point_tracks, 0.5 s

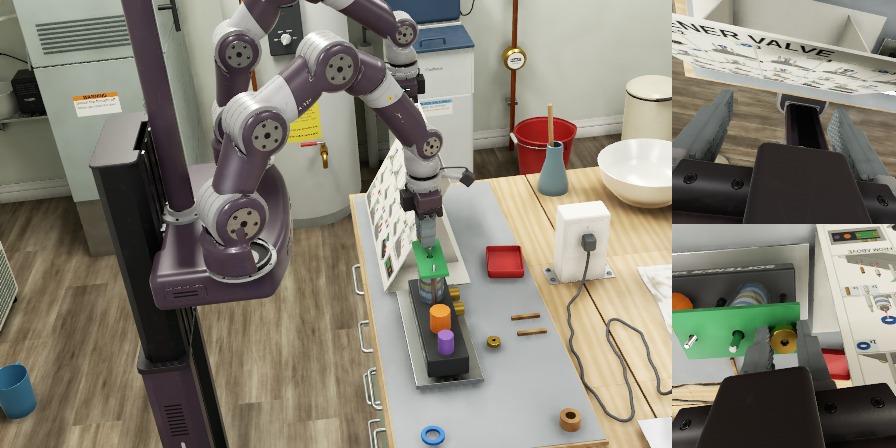R 184 26 1680, 9 84 54, -19 -52 83, 25. L 155 -220 1836, 9 84 54, 7 53 -84, 94. Base. Camera 1131, -9 -84 -54
0: (422.6, 185.5, 1.615)
1: (427.9, 241.8, 1.661)
2: (421.7, 230.0, 1.699)
10: (401.7, 74.6, 1.772)
11: (408.1, 136.1, 1.788)
12: (400.8, 114.0, 1.884)
base: (0.000, 0.000, 0.000)

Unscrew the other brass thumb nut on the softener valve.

0: (422.5, 185.3, 1.615)
1: (426.5, 244.0, 1.655)
2: (422.7, 227.7, 1.706)
10: (401.8, 74.6, 1.772)
11: (408.1, 136.1, 1.788)
12: (400.7, 114.0, 1.884)
